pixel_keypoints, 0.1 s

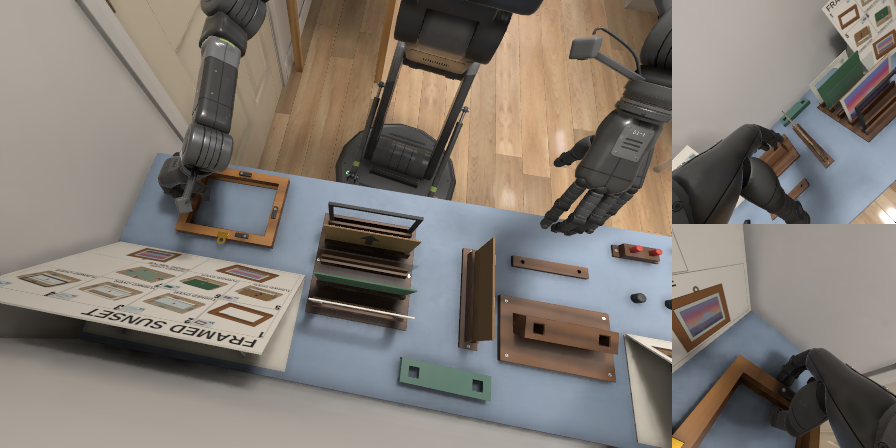R -327 -67 729, -1 35 94, -98 -17 6, 39, tips 15 19 124, 24 73 126, 6 74 125, -10 40 66, -21 39 59. L 350 -52 506, -1 35 94, 35 -88 33, 96, tips 15 12 123, 21 -106 124, 4 -106 125, -13 -107 122, -28 -104 102. Base. Camera 1446, 1 -35 -94

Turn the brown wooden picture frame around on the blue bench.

R332415500368458500347453500t500505500i500495500m500496500r500500500l500500501 L781386500 B500500500
